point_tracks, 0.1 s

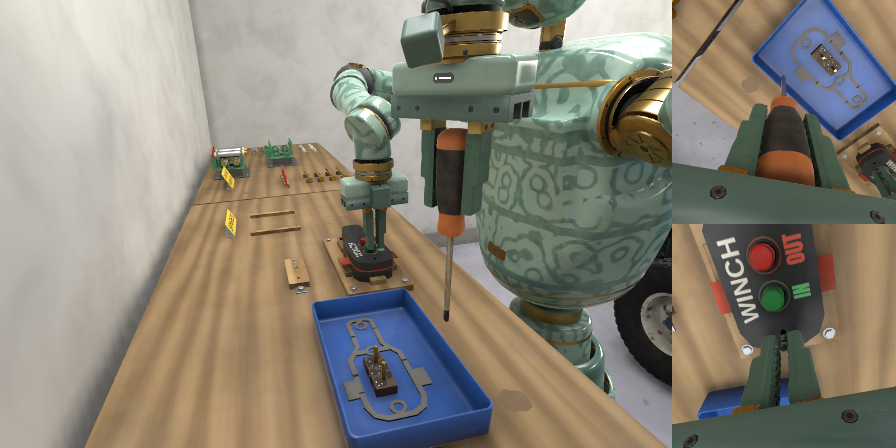R 71 32 713, 6 93 35, 97 -13 19, 8. L 110 -26 368, 5 93 36, -69 -23 69, 29. Base. Camera 375, -5 -93 -35
0: (372.5, 176.6, 0.670)
1: (366.5, 241.4, 0.710)
2: (381.2, 239.2, 0.716)
10: (458.9, 58.5, 0.325)
11: (429.1, 191.3, 0.385)
12: (475.4, 200.5, 0.351)
base: (0.000, 0.000, 0.000)

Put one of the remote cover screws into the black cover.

0: (372.3, 179.2, 0.672)
1: (366.9, 243.6, 0.712)
2: (380.4, 241.6, 0.717)
10: (458.9, 58.1, 0.325)
11: (441.9, 193.5, 0.375)
12: (460.8, 197.3, 0.361)
